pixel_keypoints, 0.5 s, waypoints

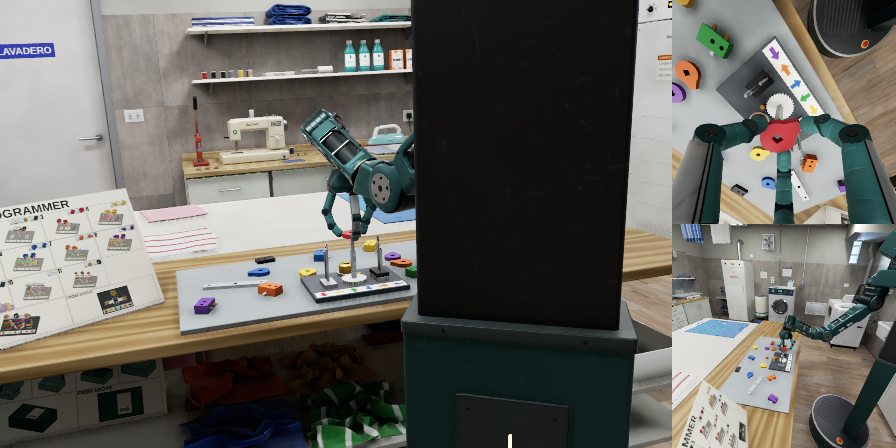R 36 16 1323, 6 97 24, -78 19 -60, 43, tips 0 -30 152, 26 15 151, -26 15 151. Base. Camera 473, -5 -97 -23

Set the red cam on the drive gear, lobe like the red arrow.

R513458507525533504508540511t499516494i484491493m518483490 B500500500
